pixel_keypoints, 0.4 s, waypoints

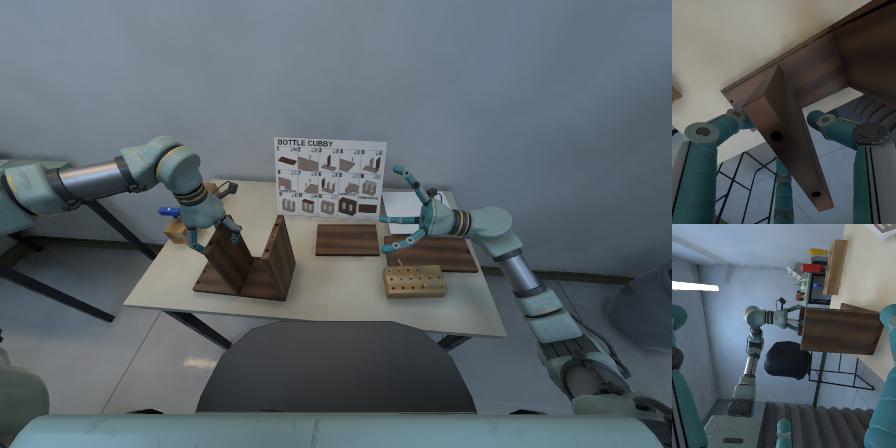R 114 -28 529, -98 -15 10, -10 92 39, 142, tips 0 -101 134, 88 50 134, -88 51 134. L -308 41 598, 0 66 75, 100 6 -5, 56, tips 0 36 146, 31 -18 147, -31 -18 146. Base. Head 0 49. Camera 686, 0 -66 -75

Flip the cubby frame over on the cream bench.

R599492500t500499500i499500499m500500500 L346430373t500500500i500500500m500500500 B500500500
